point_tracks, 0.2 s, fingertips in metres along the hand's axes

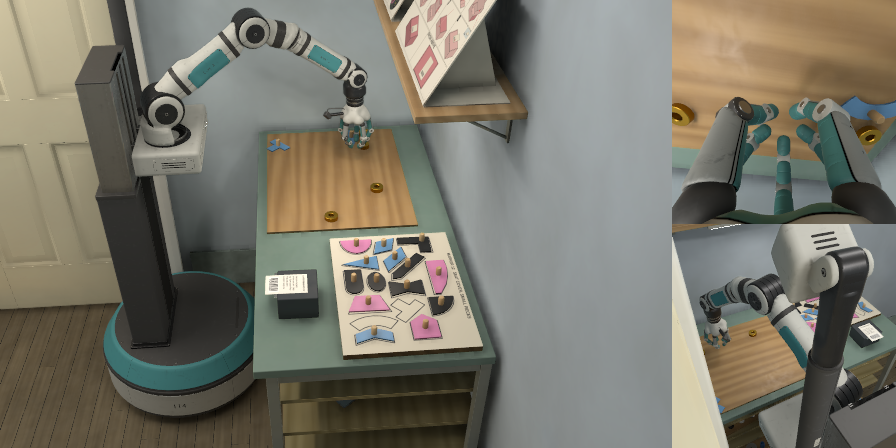R 70 -292 2491, 3 80 59, 67 -46 58, 33, tips 0 -25 147, 23 -8 147, 14 20 146, -15 20 146, -24 -8 146. Base. Camera 1353, -1 -80 -60
0: (354.1, 110.2, 2.420)
1: (349.8, 143.6, 2.475)
2: (359.6, 137.7, 2.507)
3 thumb: (0.000, -0.025, 0.147)
4 index: (0.023, -0.008, 0.147)
5 middle: (0.014, 0.020, 0.146)
6 ring: (-0.015, 0.020, 0.146)
7 little: (-0.024, -0.008, 0.146)
base: (0.000, 0.000, 0.000)

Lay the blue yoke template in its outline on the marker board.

0: (353.2, 102.8, 2.464)
1: (348.1, 135.4, 2.522)
2: (358.7, 130.2, 2.550)
3 thumb: (0.000, -0.024, 0.147)
6 ring: (-0.015, 0.021, 0.146)
7 little: (-0.024, -0.008, 0.147)
